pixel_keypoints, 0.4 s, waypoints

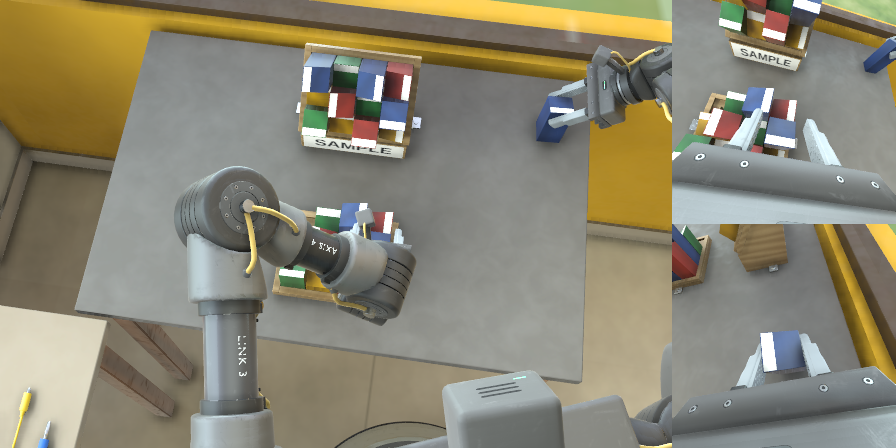R 406 -211 1457, -71 20 68, 8 -93 36, 43. L 68 17 1304, 11 -39 91, 99 14 -6, 58. Base. Camera 1366, 0 -37 -93

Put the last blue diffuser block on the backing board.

R778297501718345503718313499 L485561472532532470481502476 B500500500
